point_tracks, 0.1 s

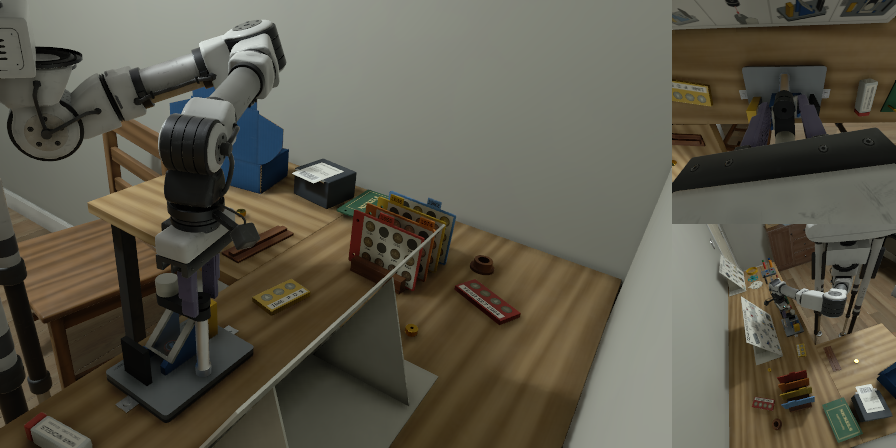R -186 101 732, -8 87 48, -37 42 -83, 37. Base. Camera 606, 9 -88 -48
0: (196.1, 220.4, 0.674)
1: (211.3, 286.1, 0.755)
2: (187.2, 308.2, 0.708)
base: (0.000, 0.000, 0.000)

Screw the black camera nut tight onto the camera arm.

0: (196.0, 220.5, 0.674)
1: (203.3, 293.0, 0.740)
2: (195.6, 301.0, 0.723)
